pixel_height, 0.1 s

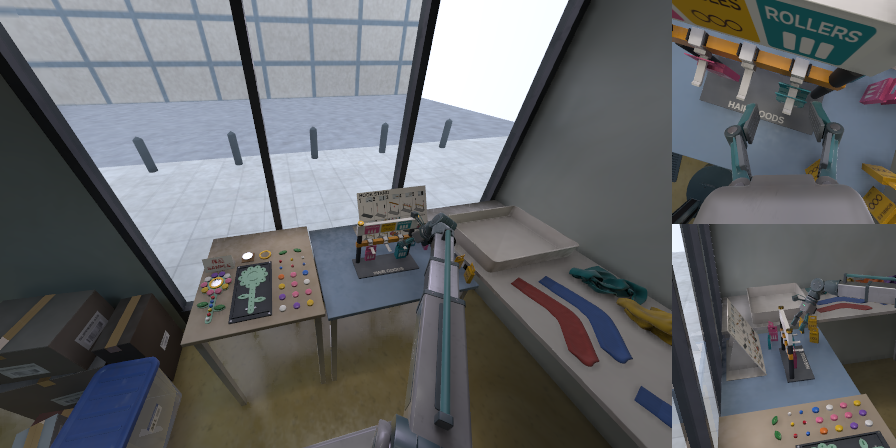R 336 693 793, -31 81 50, 86 1 51, 64. Base. Camera 823, 0 60 80, 100 0 0

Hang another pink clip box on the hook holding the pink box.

R419236122499468498500 B500500500
